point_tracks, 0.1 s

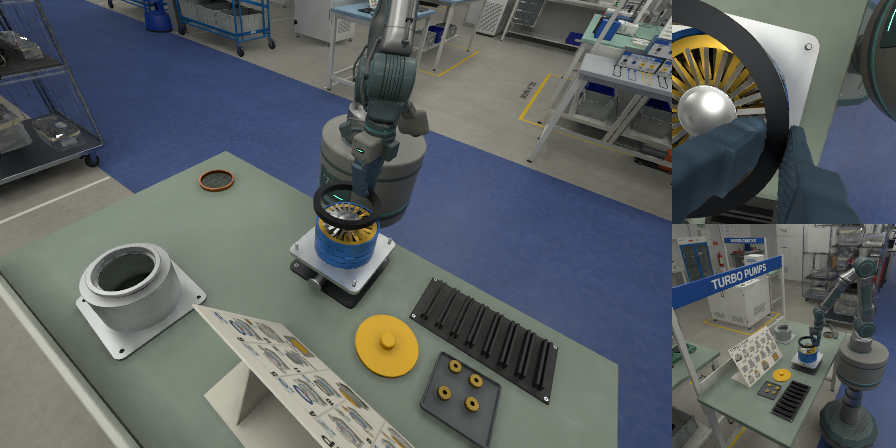R 72 -84 726, -10 71 70, 63 -50 60, 15. Base. Camera 647, 10 -72 -69
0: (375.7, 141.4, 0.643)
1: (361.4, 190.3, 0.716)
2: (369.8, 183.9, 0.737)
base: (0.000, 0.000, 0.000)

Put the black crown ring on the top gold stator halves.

0: (378.3, 148.6, 0.656)
1: (366.1, 194.9, 0.733)
2: (370.7, 191.2, 0.745)
